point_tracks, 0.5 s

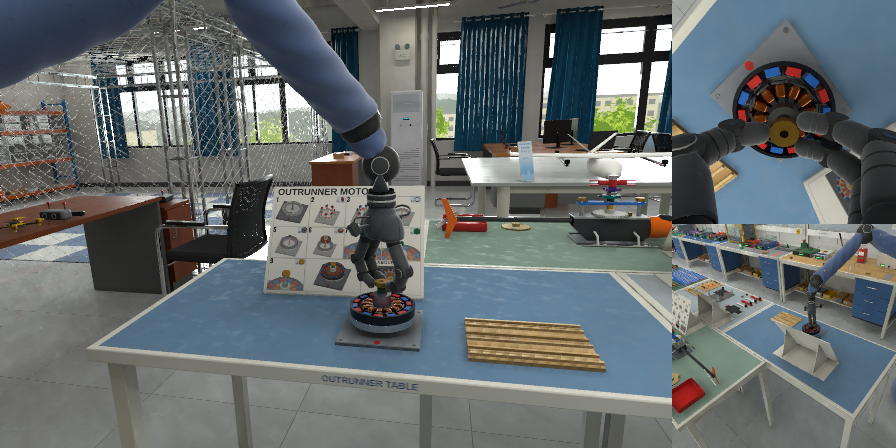R 100 136 963, 4 97 23, -55 -17 82, 25, tips 0 -26 158, 15 22 160, -15 22 159. Base. Camera 441, -4 -97 -23
0: (380.8, 232.0, 0.936)
1: (388.4, 289.4, 0.945)
2: (375.0, 283.3, 0.982)
3: (0.000, -0.026, 0.158)
4: (0.015, 0.022, 0.160)
5: (-0.015, 0.022, 0.159)
base: (0.000, 0.000, 0.000)

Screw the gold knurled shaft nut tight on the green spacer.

0: (381.3, 231.5, 0.937)
1: (392.0, 284.9, 0.967)
2: (371.6, 286.4, 0.962)
3: (0.000, -0.025, 0.159)
4: (0.015, 0.021, 0.159)
5: (-0.015, 0.023, 0.159)
